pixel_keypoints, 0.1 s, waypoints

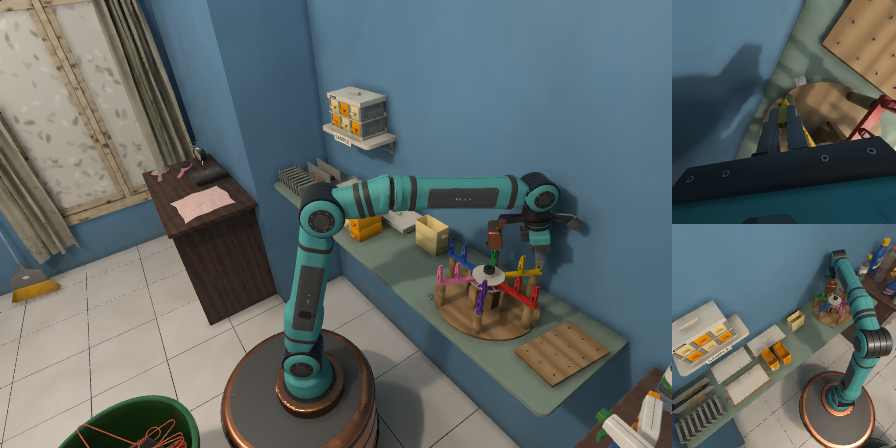R 578 102 1053, 30 82 49, -32 57 -76, 9. Base. Camera 1718, -11 -83 -55

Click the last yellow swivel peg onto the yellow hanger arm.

R700506505701553502702560509 B500499500
